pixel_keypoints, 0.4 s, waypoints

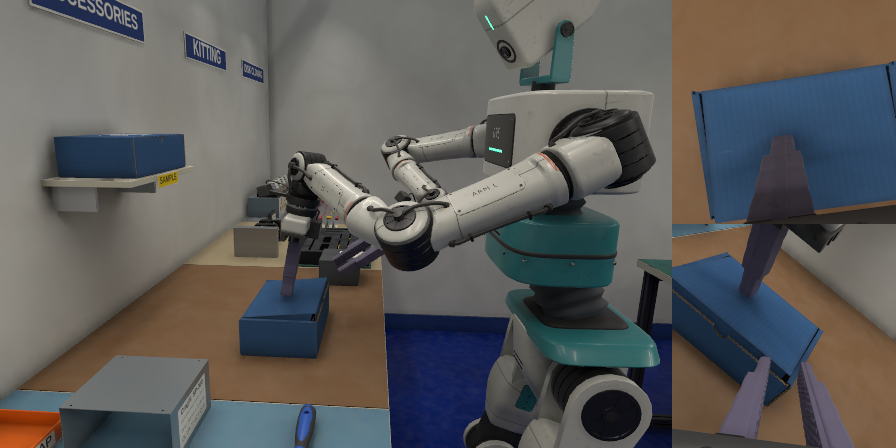R 13 94 1082, -84 53 4, -30 -54 78, 30. L -102 136 986, -19 96 23, 8 -21 97, 0. Base. Camera 449, 1 -98 -21

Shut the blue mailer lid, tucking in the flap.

R556517574517561566508535550 L471526502463605502461610502 B500500500
